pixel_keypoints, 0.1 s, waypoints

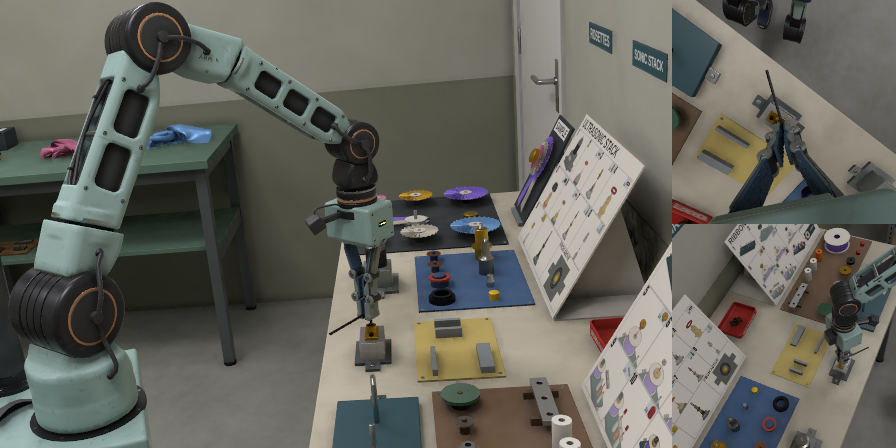R 52 136 1391, 10 94 31, -73 -14 66, 3. Base. Camera 646, -10 -94 -31

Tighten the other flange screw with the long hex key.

R524521501534626501527620501 B500500500
